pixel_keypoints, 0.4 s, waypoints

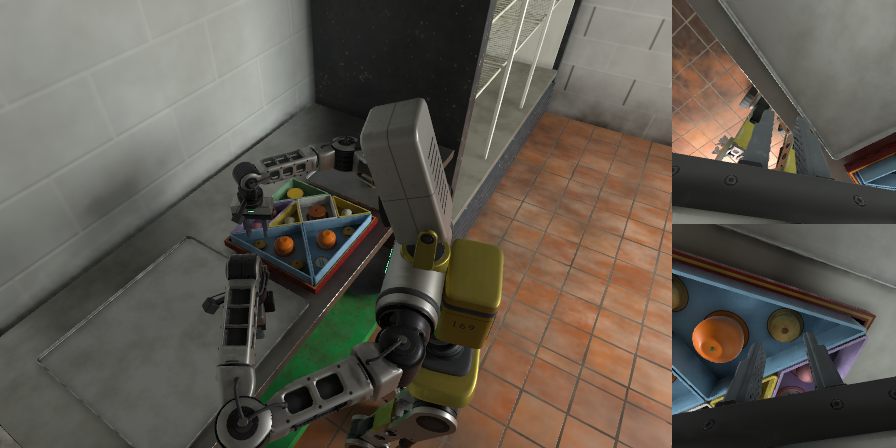R -231 23 1344, 1 71 70, -100 -3 5, 40. L -175 237 1042, 2 71 71, -14 -70 70, 22. Base. Camera 1031, -1 -71 -70

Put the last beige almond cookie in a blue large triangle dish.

R459423540473468541451472534 L415607500 B500500500
